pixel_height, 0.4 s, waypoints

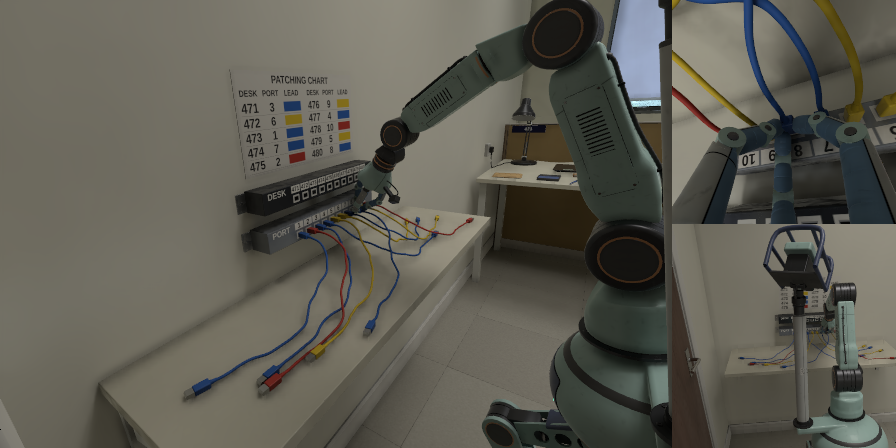R 54 281 942, -38 83 41, -92 -37 -12, 8, tips 0 -9 147, 16 9 143, -8 3 147. Base. Camera 413, -2 33 94, 100 6 0

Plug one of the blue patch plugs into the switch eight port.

R357206131494500512492t500513493i485491492m508501497 B500500500
